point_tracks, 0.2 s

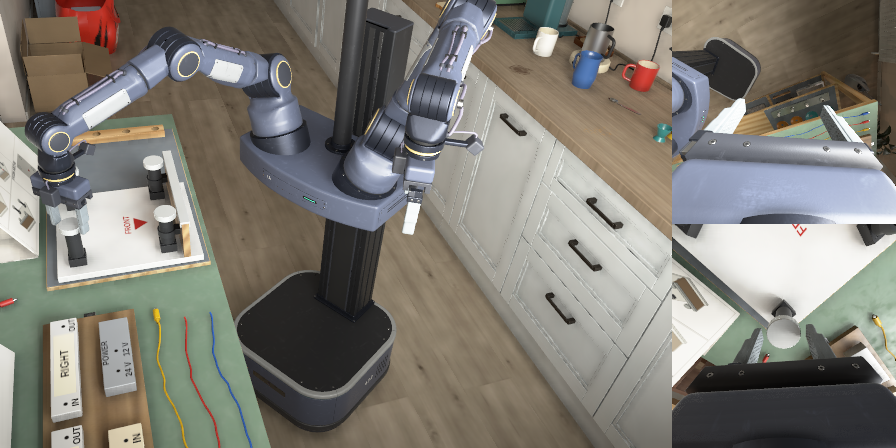R -575 -2 1348, -9 77 63, 94 28 -21, 62. L 135 -31 1145, -10 77 63, -12 62 -78, 110. Base. Camera 1879, 9 -77 -63
0: (58.3, 176.6, 1.272)
1: (52.8, 216.8, 1.356)
2: (85.0, 227.4, 1.339)
10: (420.7, 150.6, 1.070)
11: (407.5, 227.9, 1.095)
12: (409.8, 185.6, 1.196)
base: (0.000, 0.000, 0.000)

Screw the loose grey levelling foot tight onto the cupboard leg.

0: (56.1, 165.9, 1.256)
1: (50.6, 207.2, 1.340)
2: (83.2, 217.8, 1.323)
